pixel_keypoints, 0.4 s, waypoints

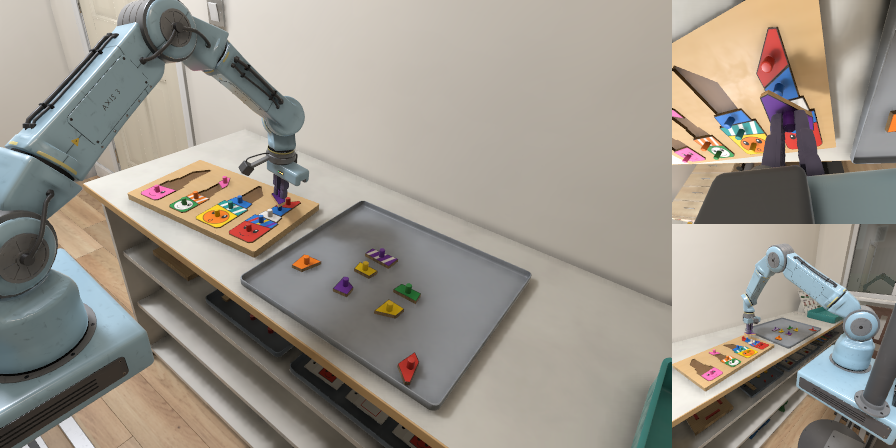R -142 -83 1114, -12 81 58, 76 45 -47, 11. Base. Camera 637, 4 -83 -55

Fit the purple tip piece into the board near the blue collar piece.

R424365573419424566425428573 B500500500
